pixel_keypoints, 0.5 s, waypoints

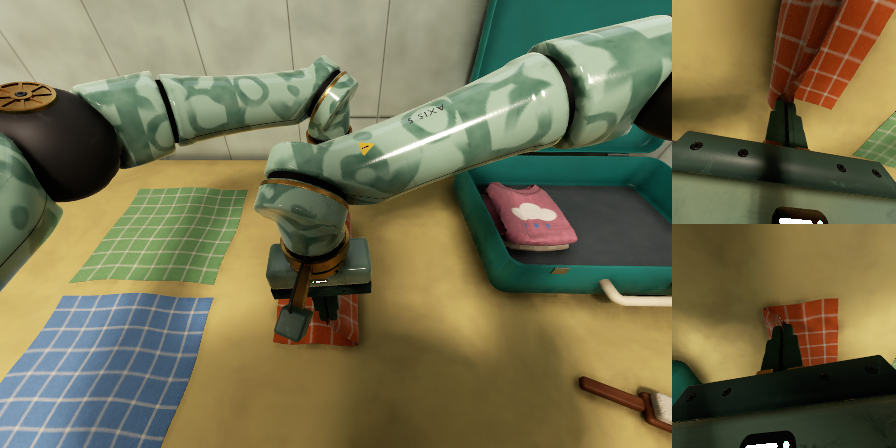R -11 118 407, 7 70 71, -100 7 3, 2. L 1 -45 563, 7 62 78, -100 7 4, 2. Base. Head 0 46. Camera 1256, 0 -69 -72

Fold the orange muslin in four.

R444564566476636548464637551 L471404547482476539490474537
